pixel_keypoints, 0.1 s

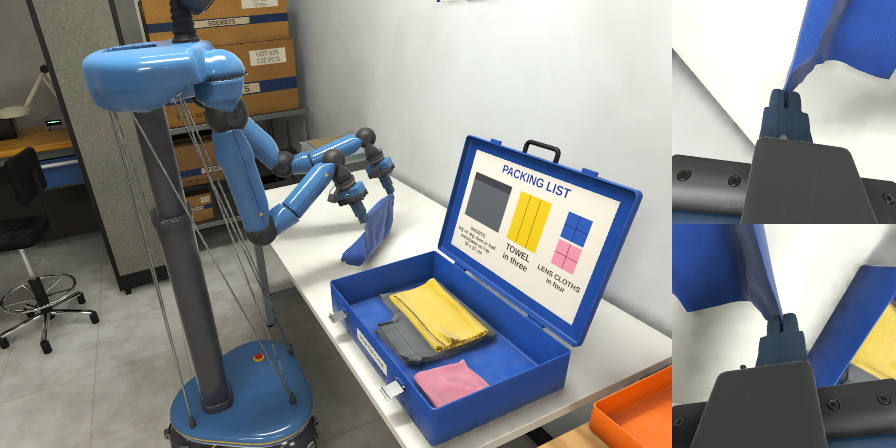R 93 -19 1557, 45 83 34, 81 -22 -54, 2. L 207 -130 1768, 44 83 34, -82 21 54, 2. Base. Camera 850, -7 -90 -43

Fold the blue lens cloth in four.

R515450501529496499531495502 L544412500552455502560452498 B500500500
